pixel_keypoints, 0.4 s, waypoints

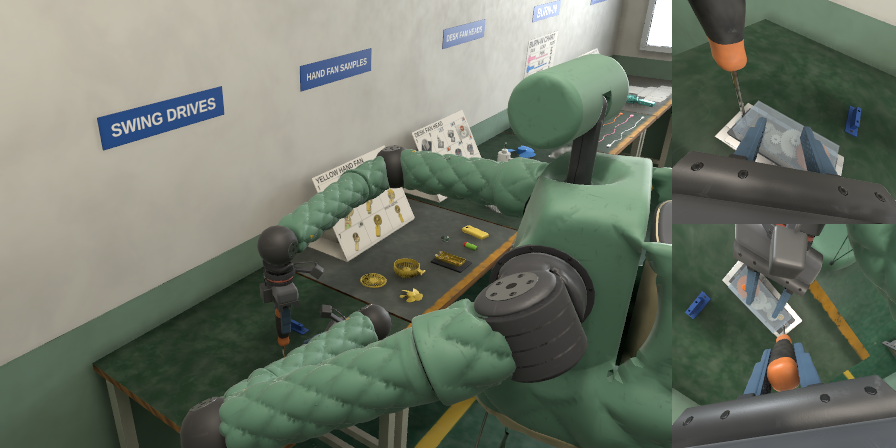R -123 232 1416, 2 89 46, 39 41 -82, 29. L -77 315 1515, -78 40 48, 31 -42 85, 48. Base. Camera 1022, 0 -90 -45

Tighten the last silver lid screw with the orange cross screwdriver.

R444584500445645493448653509 L506664500473676500464700501 B500500500
